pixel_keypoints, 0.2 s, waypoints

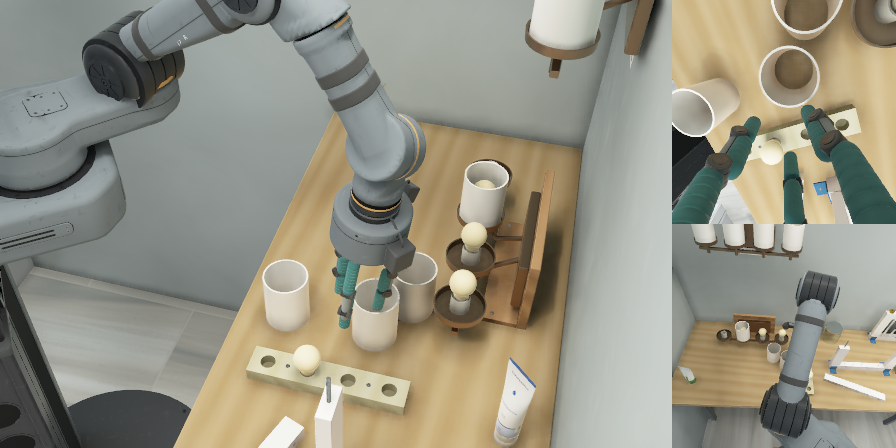R 27 110 1153, -10 67 73, 99 0 14, 53. Camera 1010, 0 -72 -70

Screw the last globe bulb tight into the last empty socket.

R501568487466659481513635496
